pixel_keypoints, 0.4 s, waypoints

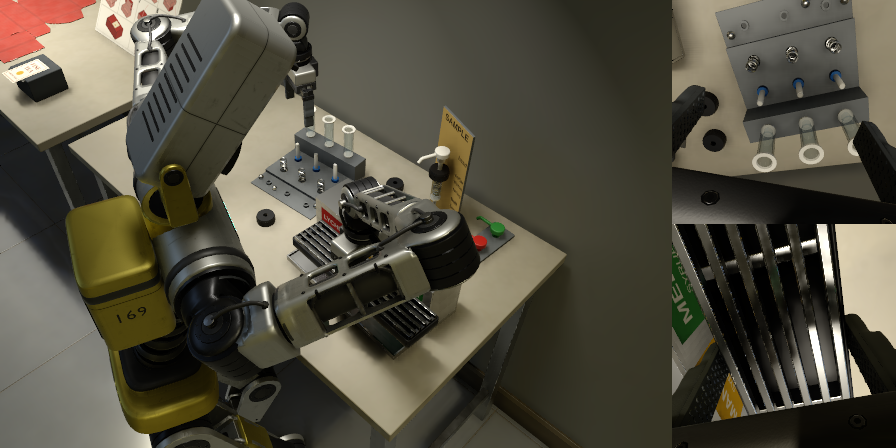R 48 100 1189, 1 70 71, -76 47 -45, 83. L -85 -268 1394, 1 70 72, -40 -66 64, 110. Base. Camera 1062, 0 -70 -72

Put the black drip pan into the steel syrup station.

R516541540533582535498618539 L430249518425296516444340517 B500500500
